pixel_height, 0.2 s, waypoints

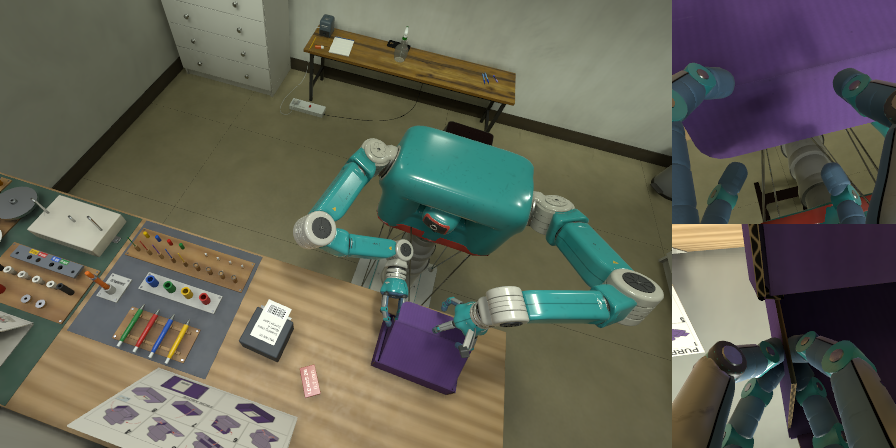R 237 959 263, -14 22 -97, 61 -75 -26, 2, tips 0 -7 123, 8 0 123, 0 8 123, -8 0 122. L 365 846 227, -14 99 7, -96 -12 -26, 78, tips 0 46 123, 46 0 123, 0 -45 123, -46 0 123. Base. Camera 1077, 7 85 52, 100 -8 0

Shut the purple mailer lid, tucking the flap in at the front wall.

R390322115501500500498t500517489i478499484m501476483r520499486 L433323215513484489501t500500500i501500501m500500500r500500500
